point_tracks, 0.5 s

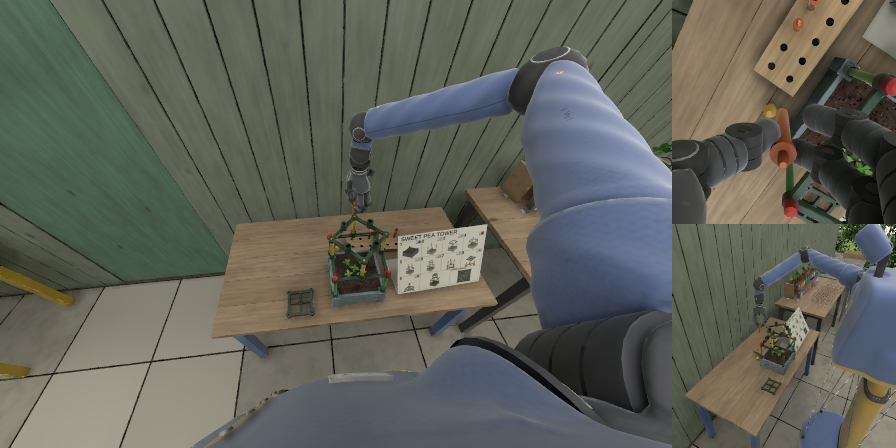R 88 -83 989, 0 63 77, 58 63 -52, 10, tips 0 -14 177, 15 24 178, -15 12 179. Base. Camera 1037, 0 -65 -76
0: (356.8, 183.1, 0.897)
1: (352.8, 202.1, 0.997)
2: (357.0, 206.1, 0.982)
3: (0.000, -0.014, 0.177)
4: (0.015, 0.024, 0.178)
5: (-0.015, 0.012, 0.179)
base: (0.000, 0.000, 0.000)

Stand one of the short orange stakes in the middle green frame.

0: (357.6, 167.0, 0.780)
1: (353.8, 191.3, 0.877)
2: (357.0, 194.1, 0.867)
3: (0.000, -0.005, 0.172)
4: (0.015, 0.025, 0.178)
5: (-0.015, -0.003, 0.171)
